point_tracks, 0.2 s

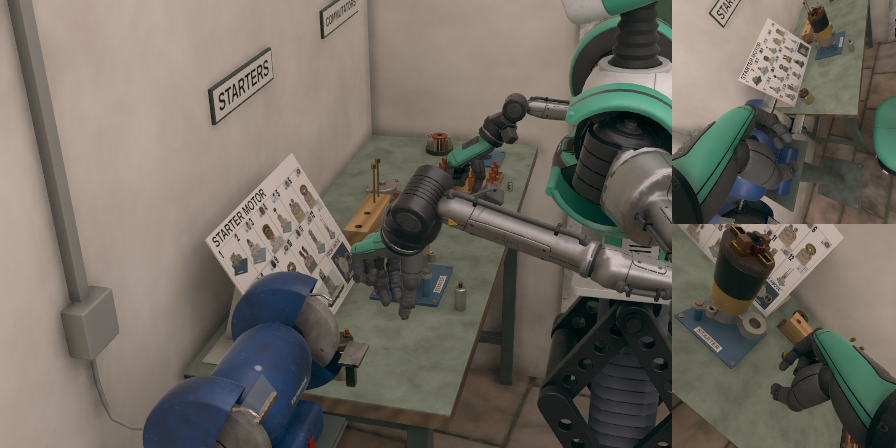R 276 -59 1939, 5 90 43, -100 1 10, 11, tips 15 29 124, 15 65 126, 6 44 74, -10 40 66, -21 39 59. L 82 103 1185, 5 90 44, 37 39 -84, 24, tips 15 -27 124, 23 -67 125, 6 -66 125, -10 -41 66, -21 -39 60. Base. Camera 956, -5 -90 -44
0: (463.2, 143.4, 1.888)
1: (469.5, 195.5, 1.938)
2: (455.2, 195.6, 1.941)
3: (0.015, 0.029, 0.124)
4: (0.015, 0.065, 0.126)
5: (0.006, 0.044, 0.074)
6: (-0.010, 0.040, 0.066)
7: (-0.021, 0.039, 0.059)
10: (395.0, 219.5, 1.132)
11: (404.2, 308.9, 1.166)
12: (389.8, 293.2, 1.203)
13: (0.015, -0.027, 0.124)
14: (0.023, -0.067, 0.125)
15: (0.006, -0.066, 0.125)
16: (-0.010, -0.041, 0.066)
17: (-0.021, -0.039, 0.060)
base: (0.000, 0.000, 0.000)

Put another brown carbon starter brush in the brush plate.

0: (470.8, 154.5, 1.914)
1: (476.9, 206.1, 1.962)
2: (462.9, 205.2, 1.969)
10: (394.9, 219.5, 1.132)
11: (404.2, 308.9, 1.166)
12: (389.7, 293.2, 1.204)
15: (0.006, -0.067, 0.125)
